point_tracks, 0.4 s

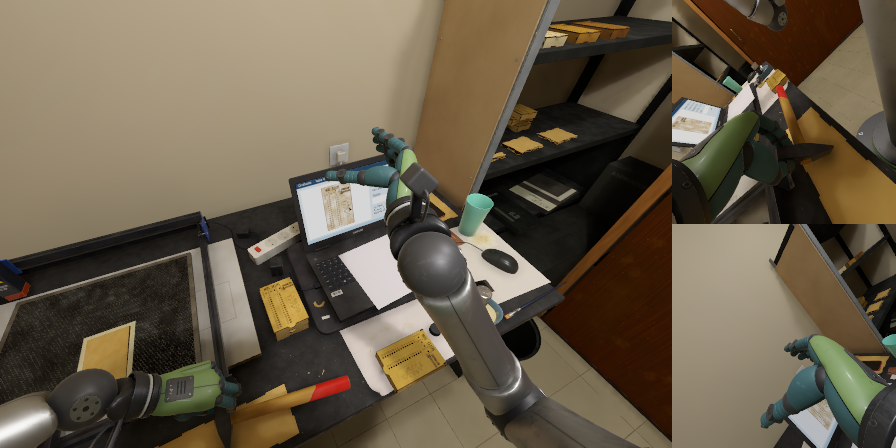R 34 -112 453, -71 -41 57, 66 -66 36, 96, tips 15 -12 123, 21 106 124, 4 106 125, -13 107 122, -28 104 102. L -219 347 530, 13 66 74, -95 30 -11, 18, tips 12 -29 124, 22 -63 125, 5 -63 125, -10 -43 56, -22 -42 51. Camera 697, 0 -73 -68
0: (421.8, 177.1, 0.384)
1: (332.0, 175.2, 0.432)
2: (377.5, 134.4, 0.473)
3: (0.015, -0.012, 0.123)
4: (0.021, 0.106, 0.124)
5: (0.004, 0.106, 0.125)
6: (-0.013, 0.107, 0.122)
7: (-0.028, 0.104, 0.102)
10: (186.6, 392.8, 0.441)
11: (209.5, 409.8, 0.528)
12: (229.5, 402.3, 0.532)
13: (0.012, -0.029, 0.124)
14: (0.022, -0.063, 0.125)
15: (0.005, -0.063, 0.125)
16: (-0.010, -0.043, 0.056)
17: (-0.022, -0.042, 0.051)

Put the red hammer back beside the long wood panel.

0: (421.9, 177.2, 0.384)
1: (332.0, 175.3, 0.432)
2: (377.6, 134.4, 0.473)
10: (187.4, 405.0, 0.436)
11: (214.8, 420.5, 0.522)
12: (227.0, 416.0, 0.524)
13: (0.017, -0.066, 0.107)
14: (0.020, -0.041, 0.116)
15: (0.005, -0.044, 0.117)
